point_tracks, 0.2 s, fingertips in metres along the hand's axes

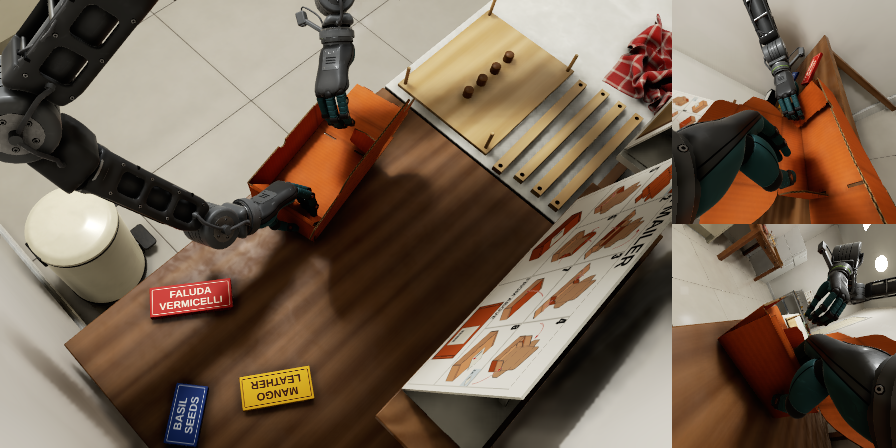R -72 -12 1156, 51 42 75, 45 -87 18, 29, tips 16 28 123, 21 74 126, 4 70 125, -12 65 121. L 10 -213 1169, 29 65 70, 29 -76 58, 22, tips 15 -28 125, 21 -65 125, 4 -65 125, -13 -66 122. Base. Camera 1079, 5 -43 -90
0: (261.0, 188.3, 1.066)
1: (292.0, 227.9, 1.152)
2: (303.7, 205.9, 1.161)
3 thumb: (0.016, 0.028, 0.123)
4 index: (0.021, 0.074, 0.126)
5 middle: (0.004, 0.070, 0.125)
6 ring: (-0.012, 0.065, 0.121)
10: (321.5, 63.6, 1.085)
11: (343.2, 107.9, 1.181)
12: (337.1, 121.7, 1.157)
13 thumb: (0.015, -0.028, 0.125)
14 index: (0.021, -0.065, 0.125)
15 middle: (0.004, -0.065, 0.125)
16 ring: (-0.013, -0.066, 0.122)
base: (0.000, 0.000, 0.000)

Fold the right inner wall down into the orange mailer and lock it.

0: (261.2, 188.3, 1.067)
1: (293.8, 224.7, 1.154)
2: (302.0, 209.2, 1.161)
3 thumb: (0.016, 0.067, 0.104)
4 index: (0.020, 0.044, 0.116)
5 middle: (0.005, 0.057, 0.121)
6 ring: (-0.012, 0.059, 0.120)
10: (321.8, 63.9, 1.082)
11: (341.1, 106.6, 1.183)
12: (338.5, 120.8, 1.157)
16 ring: (-0.012, -0.065, 0.122)
